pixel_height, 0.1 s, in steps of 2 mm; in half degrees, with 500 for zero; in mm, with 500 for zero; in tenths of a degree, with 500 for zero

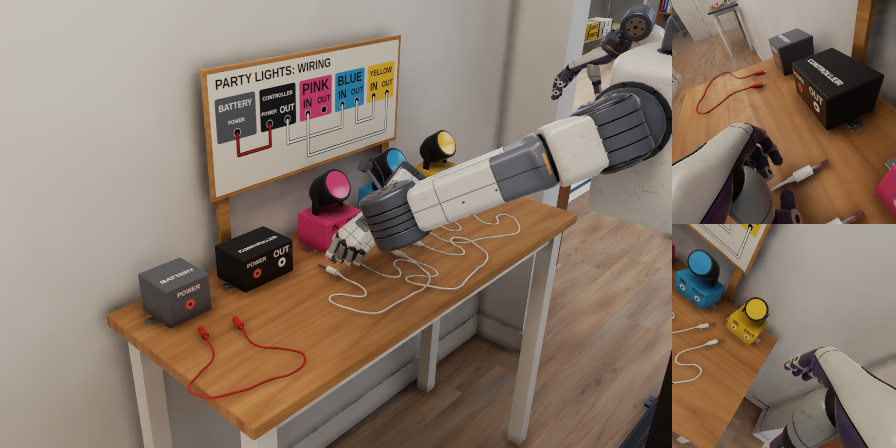R 616 408 1617, 0 100 0, -75 0 66, 96, tips 15 -12 123, 21 106 124, 4 106 125, -13 107 122, -28 104 102. L 23 676 1252, -23 93 29, 71 -4 70, 18, tips 16 -24 106, 17 -70 108, 6 -44 74, -10 -40 66, -22 -39 60. Base. Camera 1519, 0 43 90, 100 -1 0

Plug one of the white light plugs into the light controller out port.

R576098555 L334267408500495500501t500500500i499500500m500500500r500501500l500500501 B500500500
